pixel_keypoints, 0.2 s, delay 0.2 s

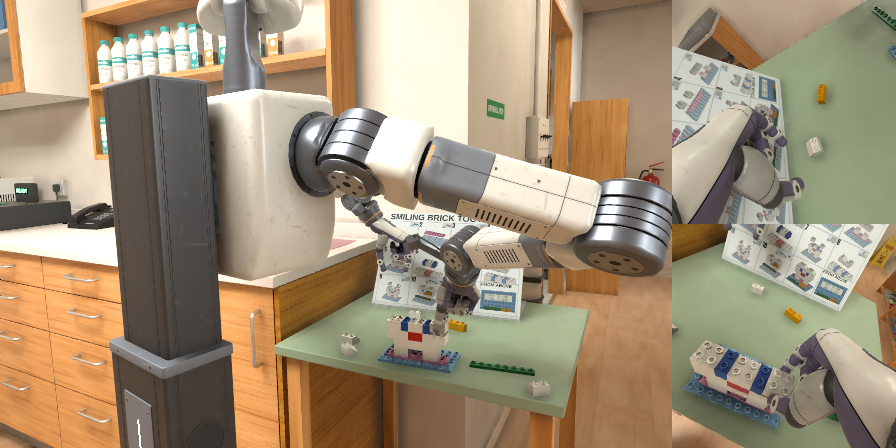R 219 209 1044, -25 93 27, 45 -13 88, 14, tips 15 27 124, 15 66 125, 7 45 63, -10 43 56, -22 42 51. L 161 118 1359, 3 99 13, -98 0 19, 28, tips 16 -17 124, 15 -76 125, 6 -43 74, -10 -40 66, -21 -40 59. Base. Camera 447, -3 -99 -14

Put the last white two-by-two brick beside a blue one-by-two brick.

R619578502600657508603652497t505543479i509457476m500500500r500500500l501499501 L557498500t500500500i500499500m500500500r500500500l499500499 B500500500
